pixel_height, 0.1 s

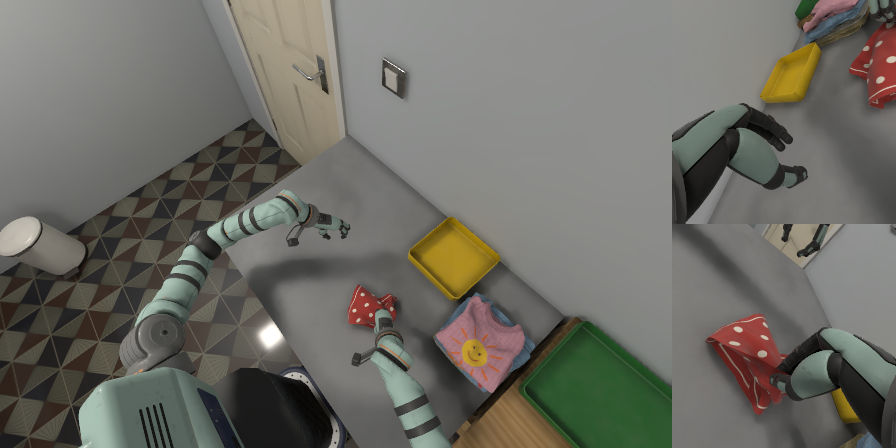R 23 912 168, -4 100 4, 4 -4 100, 0, tips 14 37 102, 14 49 105, 4 45 104. L -94 853 418, 6 100 0, -100 6 -8, 31, tips 12 -17 105, 18 -60 105, 3 -61 105. Base. Camera 983, -10 88 47, 99 11 0

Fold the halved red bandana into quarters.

R379325071500501500500t502519490i503482492m500493497 L339237129500504500499t500500500i500500500m500500500
